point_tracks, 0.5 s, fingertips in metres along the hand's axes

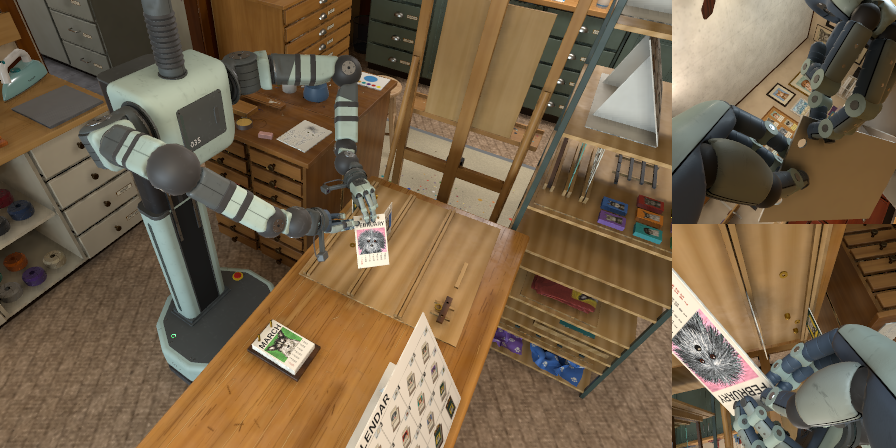R 49 -1 1104, 95 -9 31, -31 7 95, 0, tips 13 37 103, 19 47 105, 6 46 105, -8 29 53. L 85 -12 1120, 32 95 -6, -11 10 99, 0, tips 11 -33 104, 19 -45 105, 2 -41 105, -8 -36 47. Base. Camera 1048, 4 -71 -71
0: (309.0, 226.9, 1.067)
1: (355.5, 222.1, 1.095)
2: (352.8, 222.7, 1.114)
3 thumb: (0.013, 0.037, 0.103)
4 index: (0.019, 0.047, 0.105)
5 middle: (0.006, 0.046, 0.105)
6 ring: (-0.008, 0.029, 0.053)
10: (353.1, 175.0, 1.127)
11: (367.1, 218.9, 1.130)
12: (368.5, 218.1, 1.110)
13 thumb: (0.011, -0.033, 0.104)
14 index: (0.019, -0.045, 0.105)
15 middle: (0.002, -0.041, 0.105)
16 ring: (-0.008, -0.036, 0.047)
base: (0.000, 0.000, 0.000)

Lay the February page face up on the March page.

0: (305.1, 232.7, 1.064)
1: (351.9, 227.7, 1.092)
2: (349.2, 228.2, 1.111)
3 thumb: (0.015, 0.052, 0.095)
4 index: (0.018, 0.039, 0.101)
5 middle: (0.004, 0.039, 0.100)
6 ring: (-0.008, 0.029, 0.054)
10: (349.7, 176.7, 1.125)
11: (363.5, 220.7, 1.132)
12: (365.3, 219.7, 1.107)
13 thumb: (0.011, -0.028, 0.104)
14 index: (0.019, -0.050, 0.105)
15 middle: (0.001, -0.047, 0.105)
16 ring: (-0.008, -0.035, 0.048)
